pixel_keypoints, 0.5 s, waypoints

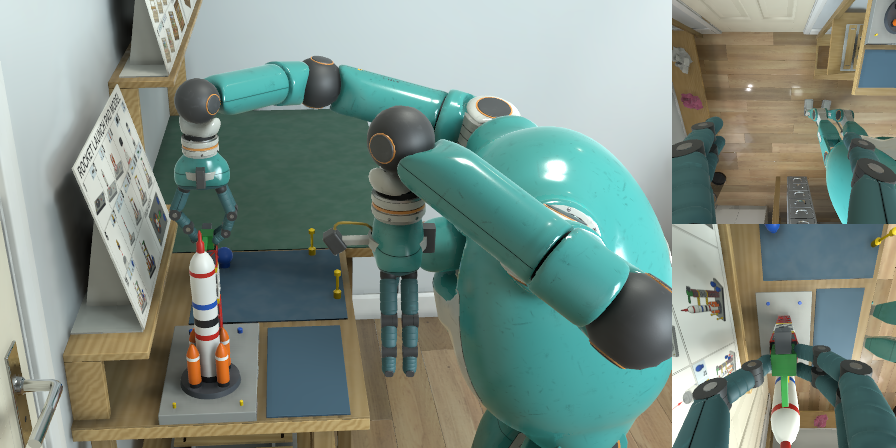R -221 17 1517, 0 91 42, 100 -4 8, 19, tips 0 -19 144, 12 18 145, -12 18 145. L 69 121 1049, 0 90 44, -1 -44 90, 126, tips 0 75 145, 12 -74 147, -12 -74 147. Base. Camera 941, 0 -90 -44

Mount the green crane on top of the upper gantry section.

R365411498362510499377509498t500527486i500479492m500478491 L559516500 B500500500
